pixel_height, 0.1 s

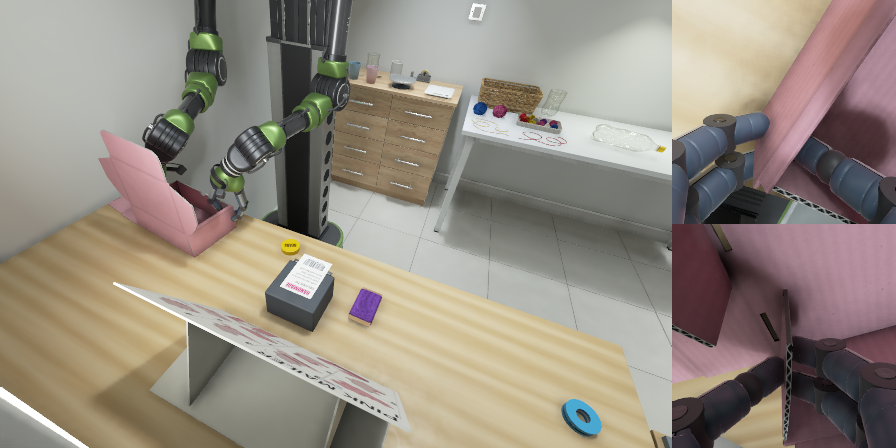R -501 563 716, -25 93 -26, 71 0 -71, 0, tips 0 -6 143, 12 9 147, -12 6 145. L -273 569 701, -10 99 -6, -99 -10 5, 10, tips 0 12 142, 12 -17 145, -12 -11 144. Base. Camera 619, 5 64 77, 100 -7 0

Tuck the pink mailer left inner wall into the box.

R151206045502500499500t500525485i500475486m500479489 L227218038500500500499t500500500i500502499m500500500 B500500500
